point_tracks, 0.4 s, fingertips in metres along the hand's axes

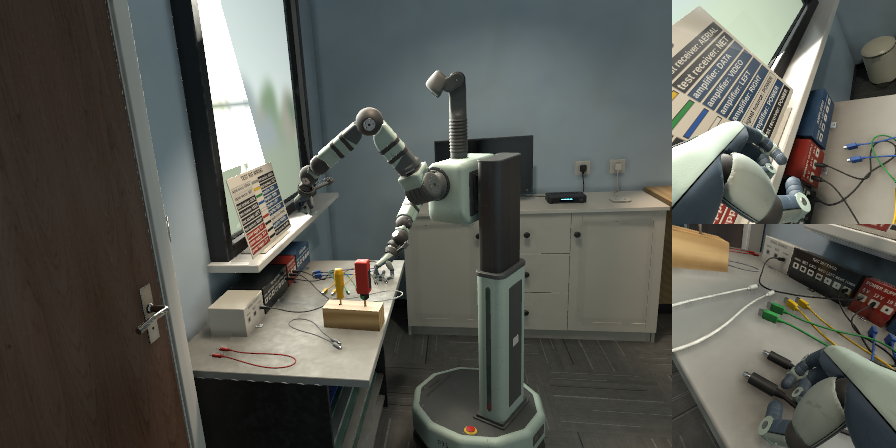R 198 232 1994, 14 95 -27, -99 12 -11, 9, tips 15 24 90, 14 55 92, 5 37 62, -8 34 56. L -104 -31 1886, 22 91 35, 60 15 -78, 10, tips 15 -24 90, 14 -55 91, 5 -37 62, -8 -34 56. Base. Camera 739, -8 -96 -25
0: (379.1, 251.7, 2.026)
1: (387.5, 280.0, 1.995)
2: (380.4, 280.9, 1.992)
3 thumb: (0.015, 0.024, 0.090)
4 index: (0.014, 0.055, 0.092)
5 middle: (0.005, 0.037, 0.062)
6 ring: (-0.008, 0.034, 0.056)
10: (300.0, 185.4, 1.844)
11: (309.9, 215.3, 1.874)
12: (305.6, 214.2, 1.897)
13 thumb: (0.015, -0.024, 0.090)
14 index: (0.014, -0.055, 0.091)
15 middle: (0.005, -0.037, 0.062)
16 ring: (-0.008, -0.034, 0.056)
base: (0.000, 0.000, 0.000)

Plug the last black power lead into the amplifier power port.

0: (379.3, 252.3, 2.026)
1: (386.9, 280.7, 1.995)
2: (381.3, 281.4, 1.993)
3 thumb: (0.015, 0.028, 0.090)
4 index: (0.015, 0.050, 0.092)
5 middle: (0.005, 0.037, 0.063)
10: (300.0, 185.4, 1.844)
11: (309.8, 215.3, 1.874)
12: (305.6, 214.3, 1.897)
15 middle: (0.005, -0.037, 0.063)
